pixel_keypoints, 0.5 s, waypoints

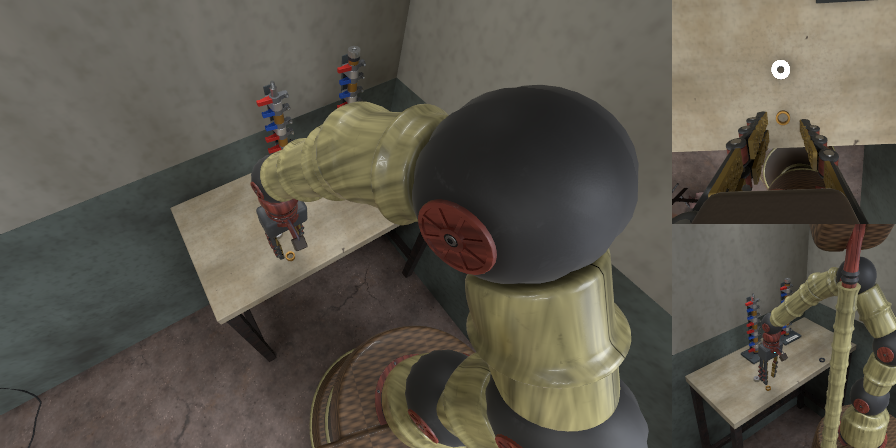R -117 48 793, -6 45 89, 85 -44 28, 42. Base. Camera 1498, 0 -52 -85

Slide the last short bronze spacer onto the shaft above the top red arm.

R449512559442550552464533550 B500500500
